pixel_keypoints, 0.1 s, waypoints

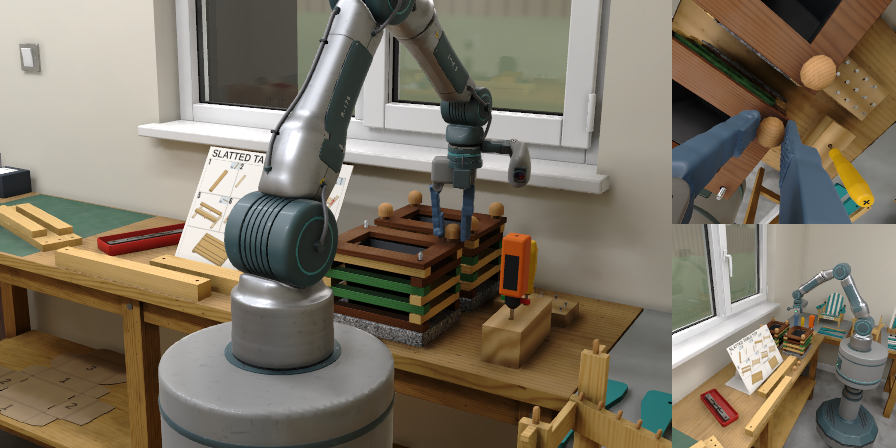R 243 19 1678, 0 97 26, 97 6 -21, 31. Base. Camera 647, 0 -96 -27

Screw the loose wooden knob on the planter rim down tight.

R626421500608511500638514500 B500500500
